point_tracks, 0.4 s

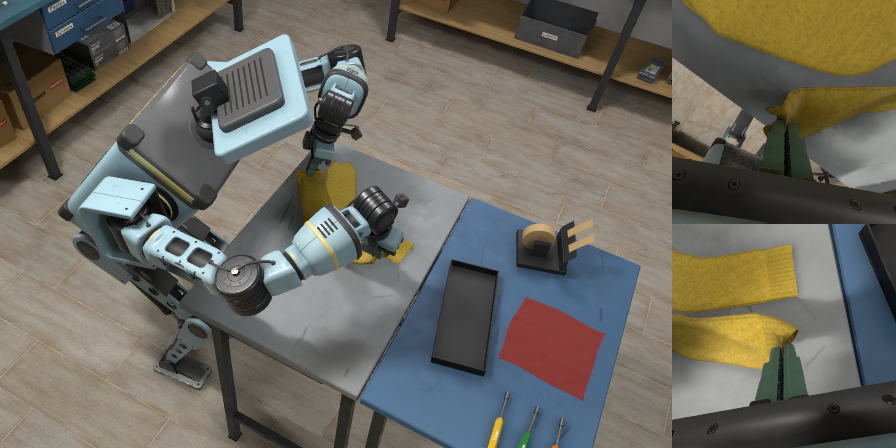R 98 67 1468, 8 48 88, 87 40 -29, 3. L -66 -141 1636, -32 65 69, 8 75 -66, 3. Base. Camera 2061, 6 -66 -75
0: (375.5, 227.5, 1.362)
1: (372.3, 249.5, 1.471)
2: (380.8, 253.5, 1.464)
10: (323.6, 134.9, 1.552)
11: (309.9, 172.1, 1.628)
12: (309.4, 166.0, 1.643)
base: (0.000, 0.000, 0.000)

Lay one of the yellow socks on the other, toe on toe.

0: (383.0, 209.5, 1.407)
1: (381.1, 232.6, 1.515)
2: (388.1, 236.4, 1.508)
10: (340.7, 119.1, 1.606)
11: (326.4, 155.4, 1.683)
12: (326.6, 149.1, 1.700)
